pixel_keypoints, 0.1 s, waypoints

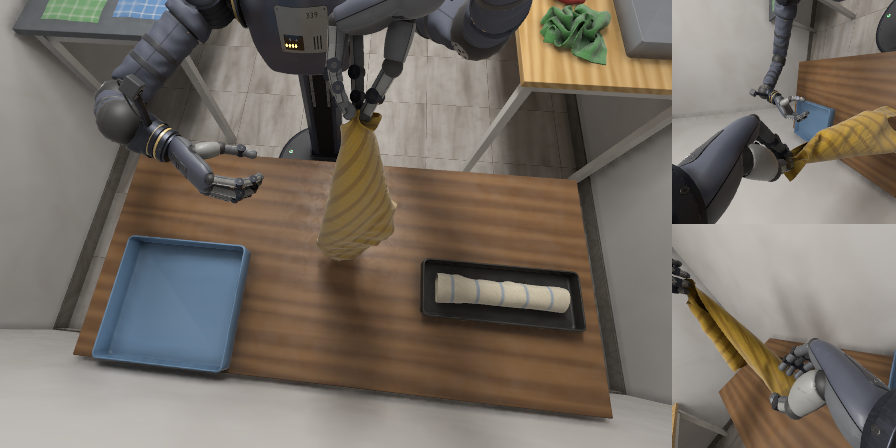R -152 -104 575, 88 -11 45, 28 91 -32, 36, tips 15 22 124, 21 72 125, 4 72 125, -12 73 121, -28 75 109. L 28 -137 369, -15 83 54, 85 38 -35, 0, tips 14 -39 125, 18 -51 126, 3 -53 125, -12 -47 122, -27 -49 110. Base. Camera 877, -3 -32 -95

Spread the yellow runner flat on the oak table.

R343417500412394499418434499t500500500i500500500m500500499r500500500l500500500 L549132517530317503517310511t504475490i501514495m501506497r500500500l500500500 B500500500
